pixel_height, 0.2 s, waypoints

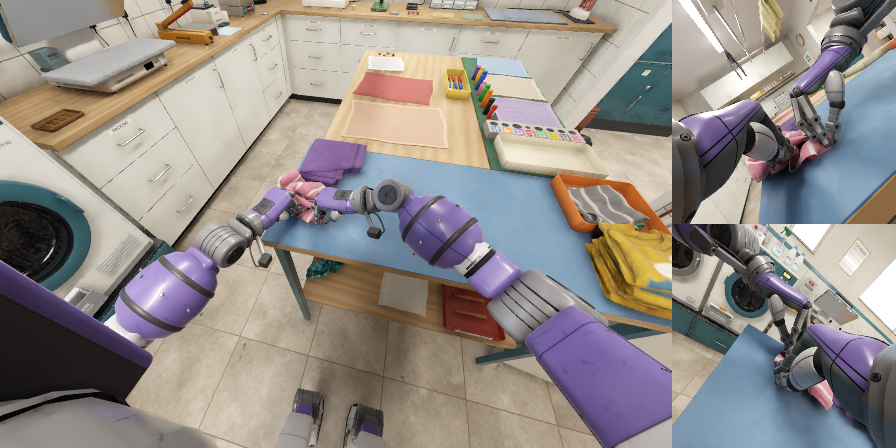R -42 483 373, -35 93 14, -87 -38 33, 0, tips 15 41 124, 22 50 126, 4 51 126, -13 47 122. L -106 461 393, 31 79 53, -40 61 -68, 0, tips 12 -43 125, 22 -48 125, 1 -50 127, -13 -47 122. Base. Camera 500, 0 80 60, 100 0 0

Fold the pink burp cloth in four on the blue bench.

R319219016500500500500t503526488i497483492m501491495r500501500 L296208039500500500501t505470487i497516492m503511494
